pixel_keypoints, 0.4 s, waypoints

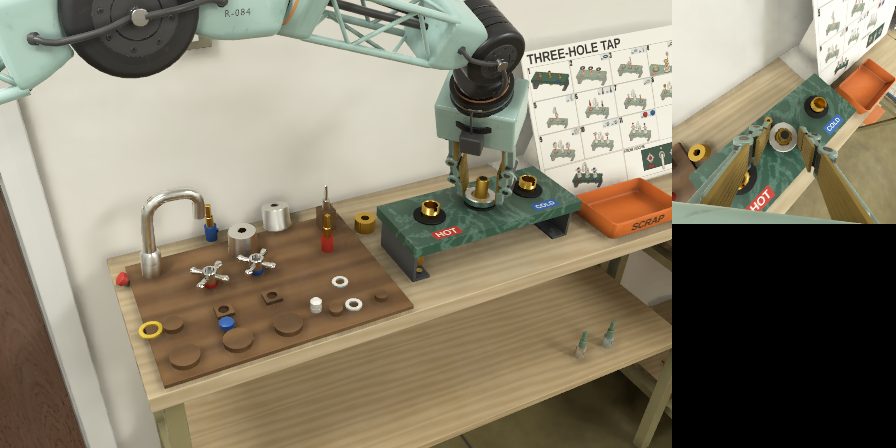R 252 -66 1163, 18 51 84, 91 25 -34, 54. Camera 720, 1 -82 -57

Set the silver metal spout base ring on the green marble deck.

R643380501620434503668452499
